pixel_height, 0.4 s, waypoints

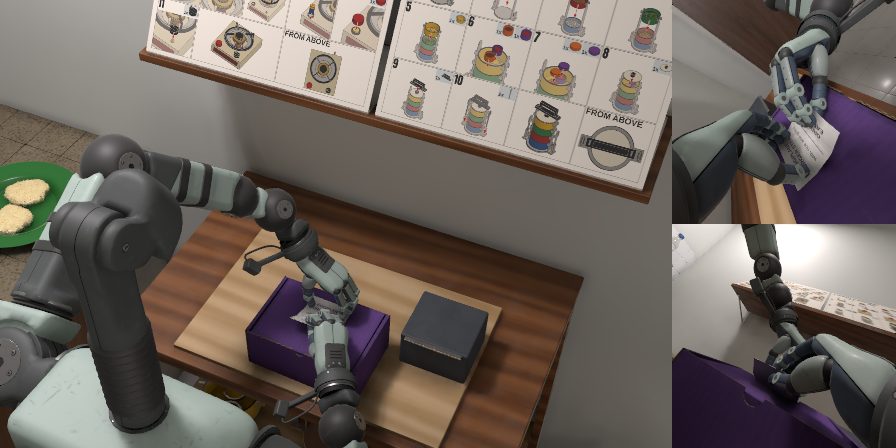R -45 1167 981, -30 44 85, 16 -85 50, 0, tips 12 33 105, 18 45 105, 3 43 105, -10 40 102. L -22 1179 1029, 1 100 2, -89 0 46, 43, tips 13 -11 105, 18 -67 106, 3 -68 105, -10 -68 102. Base. Camera 1286, 0 69 72, 100 1 0

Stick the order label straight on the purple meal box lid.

R312323119500500500514t501491499i500508500m500509500r500510500 L325309100499500501502t499500500i500497500m501500500r500499500 B500500500
